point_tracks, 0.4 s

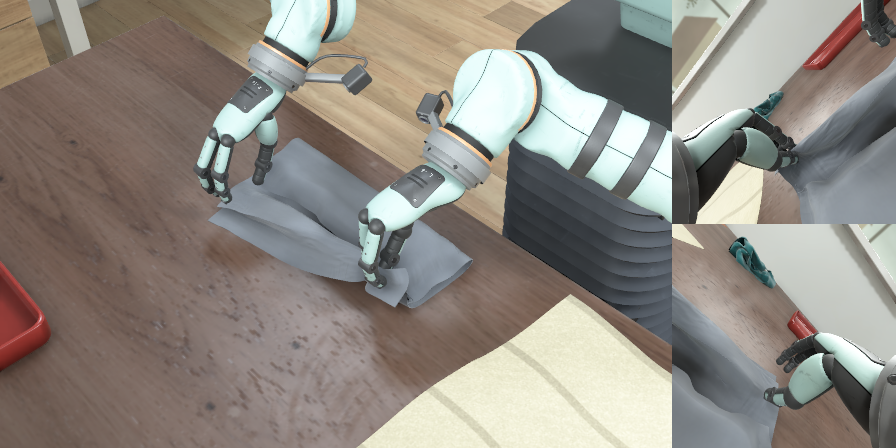R -102 -43 907, -8 81 58, -75 33 -57, 35, tips 11 16 104, 19 63 106, 3 63 106. L 38 45 797, -19 82 54, 74 -24 63, 0, tips 12 -31 105, 20 -39 105, 4 -40 106. Base. Camera 629, -6 -72 -69
0: (242.0, 80.9, 0.837)
1: (260.4, 174.9, 0.922)
2: (219.1, 190.5, 0.891)
3: (0.011, 0.016, 0.104)
4: (0.019, 0.063, 0.106)
5: (0.003, 0.063, 0.106)
10: (405.3, 160.8, 0.732)
11: (382.9, 267.4, 0.803)
12: (367.9, 273.3, 0.790)
13: (0.012, -0.031, 0.105)
14: (0.020, -0.039, 0.105)
15: (0.004, -0.040, 0.106)
base: (0.000, 0.000, 0.000)

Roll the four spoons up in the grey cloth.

0: (229.4, 93.2, 0.827)
1: (256.3, 181.0, 0.917)
2: (214.6, 200.7, 0.889)
3: (0.012, 0.015, 0.104)
4: (0.018, 0.063, 0.106)
5: (0.004, 0.063, 0.106)
10: (405.3, 160.7, 0.732)
11: (382.9, 267.3, 0.803)
12: (367.9, 273.2, 0.790)
13: (0.014, -0.051, 0.097)
14: (0.016, -0.029, 0.100)
15: (0.004, -0.034, 0.102)
